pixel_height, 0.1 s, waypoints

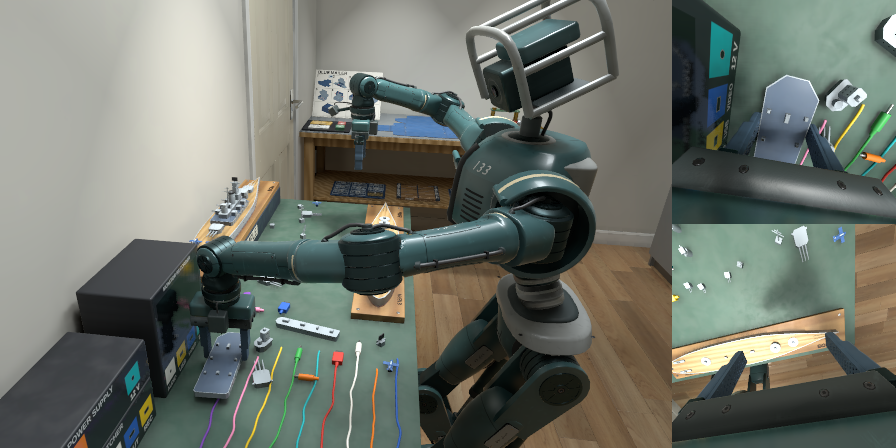R 83 425 1377, 1 100 0, 13 0 99, 110. L -193 626 761, 0 100 0, 100 0 -6, 62. Base. Camera 655, 1 42 91, 100 -3 0

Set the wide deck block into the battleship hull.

R359158229498500500500 L224329078500501500495 B500499500
